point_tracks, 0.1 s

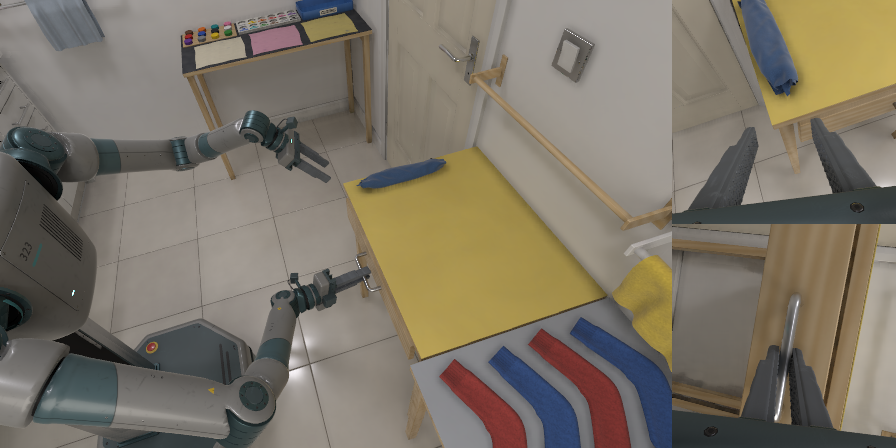R 87 148 1110, 87 -29 40, 9 -69 -71, 12. L -35 -168 1170, 73 39 56, 8 77 -63, 60. Base. Camera 1641, -9 -63 -77
0: (328.9, 287.0, 1.062)
1: (363.3, 275.7, 1.121)
2: (365.0, 269.2, 1.098)
10: (293.7, 150.8, 1.102)
11: (324.8, 178.4, 1.145)
12: (323.1, 161.2, 1.195)
base: (0.000, 0.000, 0.000)

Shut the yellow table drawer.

0: (330.2, 285.7, 1.064)
1: (364.6, 274.4, 1.122)
2: (366.0, 268.5, 1.102)
10: (293.7, 150.7, 1.103)
11: (324.8, 178.4, 1.145)
12: (323.1, 161.2, 1.196)
